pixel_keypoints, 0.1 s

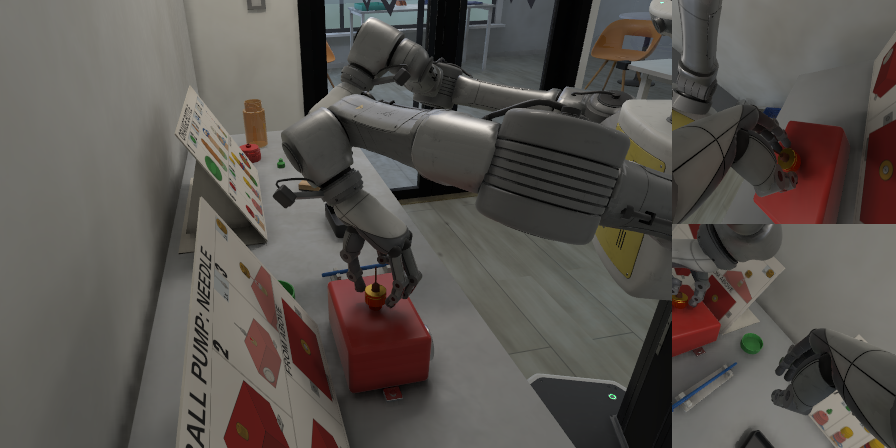R -5 -115 917, 3 88 48, -86 26 -43, 22, tips 15 32 134, 25 69 136, 6 70 135, -11 44 71. L 58 99 710, 3 87 48, -87 -22 45, 38, tips 14 -24 134, 26 -77 135, 6 -78 135, -11 -43 71. Base. Camera 546, -3 -88 -48

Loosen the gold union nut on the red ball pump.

R494316500507405501486413499t500500500i500500500m500500500r500500500 L539492501523591499555605502t500497500i500502500m500502500r500500499
